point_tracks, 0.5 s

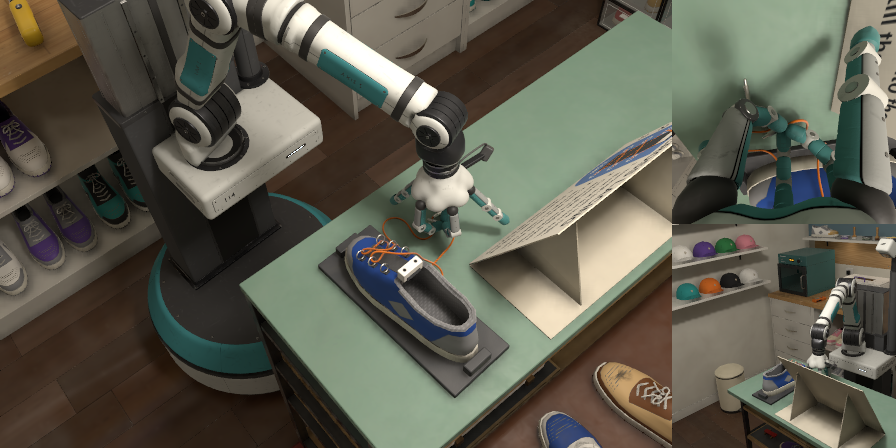R 194 1 1302, 14 64 76, -34 75 -57, 3, tips 0 -8 134, 101 -33 139, 6 7 134, -7 8 134, -102 -33 138. Base. Camera 1114, -8 -58 -81
0: (440.9, 178.1, 1.211)
1: (444.5, 219.1, 1.308)
2: (441.3, 228.5, 1.296)
3: (0.000, -0.008, 0.134)
4: (0.101, -0.033, 0.139)
5: (0.006, 0.007, 0.134)
6: (-0.007, 0.008, 0.134)
7: (-0.102, -0.033, 0.138)
base: (0.000, 0.000, 0.000)

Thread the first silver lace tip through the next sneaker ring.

0: (423.5, 159.4, 1.208)
1: (451.4, 213.9, 1.265)
2: (446.2, 220.7, 1.253)
3: (0.000, -0.004, 0.131)
4: (0.101, -0.032, 0.139)
5: (0.003, 0.004, 0.131)
6: (-0.003, 0.003, 0.130)
7: (-0.102, -0.033, 0.139)
